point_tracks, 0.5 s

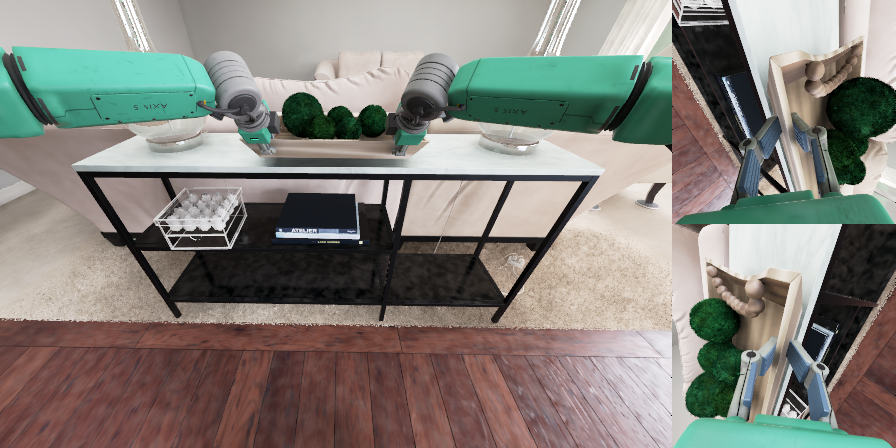R 153 -194 611, 0 12 99, -1 99 -12, 10. L -166 -197 613, 1 12 99, 1 -99 12, 9. Base. Head 0 36. Camera 895, 0 -80 -60
0: (410.4, 120.1, 0.492)
1: (395.7, 140.3, 0.613)
2: (395.9, 151.5, 0.610)
10: (252.8, 118.5, 0.494)
11: (269.6, 139.1, 0.615)
12: (269.1, 150.3, 0.612)
base: (0.000, 0.000, 0.000)
head: (0.000, 0.631)

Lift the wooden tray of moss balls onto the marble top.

0: (402.4, 124.6, 0.551)
1: (390.3, 142.4, 0.671)
2: (390.3, 149.4, 0.670)
10: (261.3, 122.4, 0.553)
11: (275.2, 140.8, 0.674)
12: (275.0, 147.9, 0.672)
